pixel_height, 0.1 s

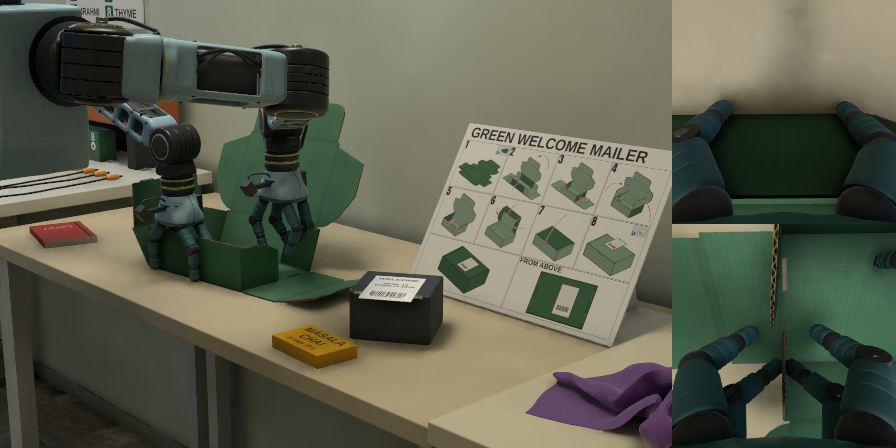R -94 460 1777, 0 100 1, -74 0 68, 46, tips 18 -31 131, 19 32 131, -19 7 128, -19 -8 128. L -277 509 1816, 1 100 2, -73 0 69, 95, tips 18 56 131, 19 -56 131, -19 -56 131, -19 56 131. Base. Camera 524, 0 23 97, 100 1 0

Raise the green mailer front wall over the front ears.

R279252051499500501499t500499500i500500500m500490496r500510496 L181270006499499502501t500501501m500502501r500496502 B500500500
